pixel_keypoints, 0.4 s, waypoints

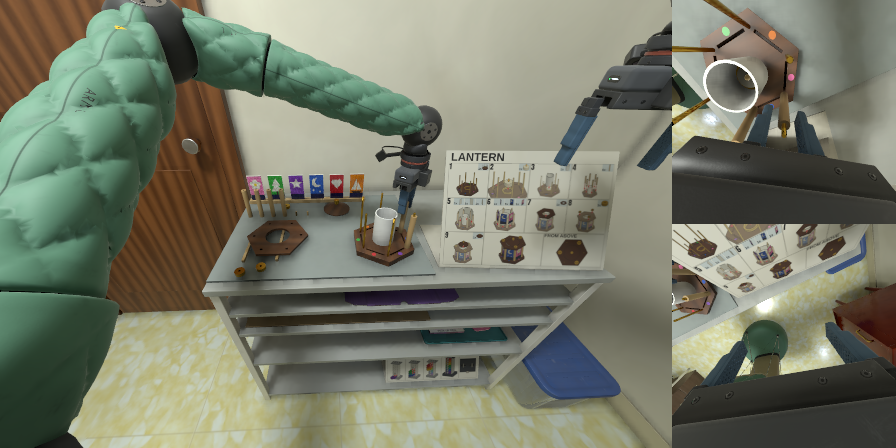R 429 -103 355, 0 81 58, 99 9 -14, 110. L 194 -50 629, 1 81 59, 61 -47 64, 32. Base. Camera 447, 0 -81 -59

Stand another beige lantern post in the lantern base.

R833264501 L579379445574441453567453450 B500500500
